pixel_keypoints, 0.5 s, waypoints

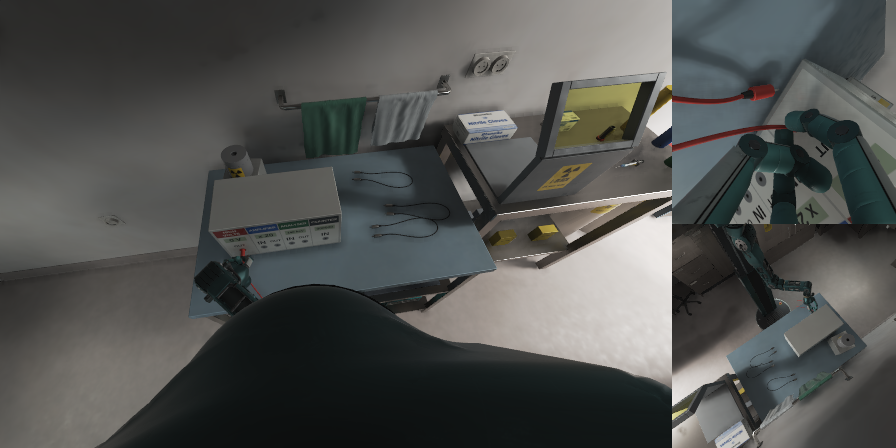R -314 127 844, -12 -30 95, -11 -94 -31, 16, tips 0 30 106, 9 5 152, -8 5 153. Base. Camera 843, 0 -52 -86

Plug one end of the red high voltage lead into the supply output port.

R397583499406560496405552501i492495495m506497495 B500500499
